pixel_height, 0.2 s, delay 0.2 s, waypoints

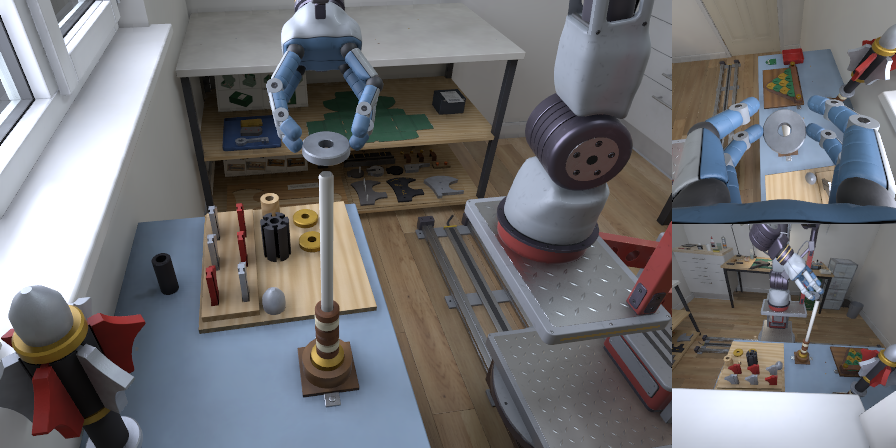R -9 261 484, 6 63 -77, -100 1 -6, 53, tips 18 -35 147, 18 35 147, -18 34 146, -18 -34 147. Base. Camera 686, 0 63 78, 100 -1 0

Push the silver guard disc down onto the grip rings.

R327152412499500500499t500499500i500500500m500500500r500501500
